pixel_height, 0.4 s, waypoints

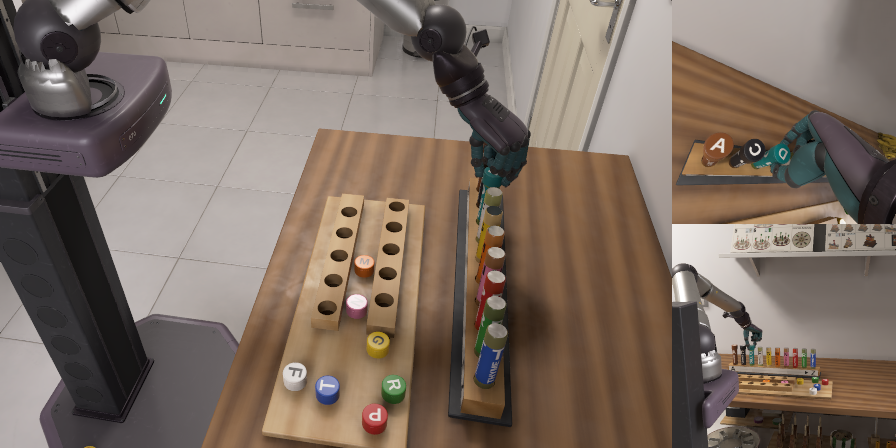R 244 545 749, 0 100 0, 84 0 -54, 16, tips 15 24 124, 15 66 126, 6 44 69, -10 41 61, -21 40 55. Base. Camera 685, 0 65 76, 100 1 0

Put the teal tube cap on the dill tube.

R494171144500500500503t500497500i500503500m500500500r500500500l500500500 B500500500
